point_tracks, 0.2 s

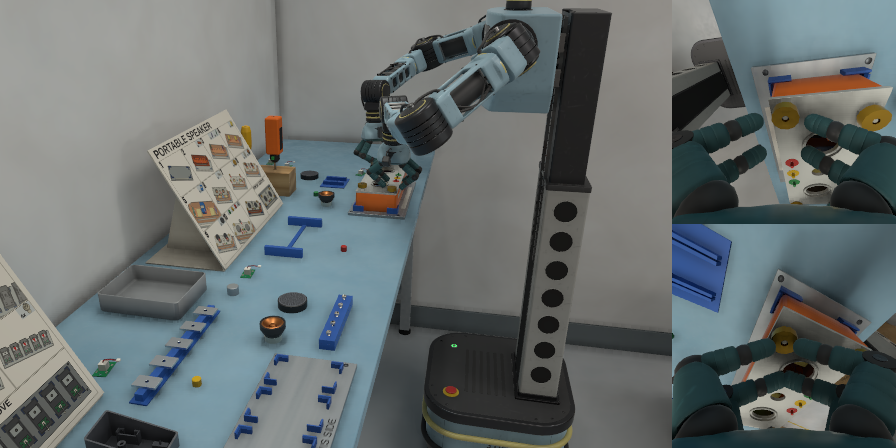R 122 -172 1782, 4 96 27, 97 -10 23, 14, tips 19 -15 108, 19 16 108, -19 5 107, -19 -5 107. L 157 -97 1604, 5 86 50, -94 -12 31, 35, tips 19 25 110, 19 -26 110, -19 -25 110, -19 25 110. Base. Camera 597, -1 -92 -39
0: (375.2, 125.3, 1.750)
1: (370.4, 166.1, 1.778)
2: (381.3, 165.3, 1.786)
3: (0.019, -0.015, 0.108)
4: (0.019, 0.016, 0.108)
5: (-0.019, 0.005, 0.107)
6: (-0.019, -0.005, 0.107)
10: (393.0, 145.5, 1.544)
11: (383.4, 185.8, 1.612)
12: (403.2, 187.9, 1.595)
13: (0.019, 0.025, 0.110)
14: (0.019, -0.026, 0.110)
15: (-0.019, -0.025, 0.110)
16: (-0.019, 0.025, 0.110)
base: (0.000, 0.000, 0.000)

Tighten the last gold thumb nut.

0: (375.1, 125.9, 1.751)
1: (372.7, 166.5, 1.780)
2: (379.1, 166.0, 1.785)
3: (0.019, -0.004, 0.101)
4: (0.019, -0.001, 0.096)
5: (-0.019, -0.009, 0.095)
6: (-0.019, 0.010, 0.095)
10: (392.1, 145.6, 1.543)
11: (378.7, 188.0, 1.596)
12: (397.4, 185.7, 1.612)
13: (0.019, 0.026, 0.110)
16: (-0.019, 0.025, 0.109)
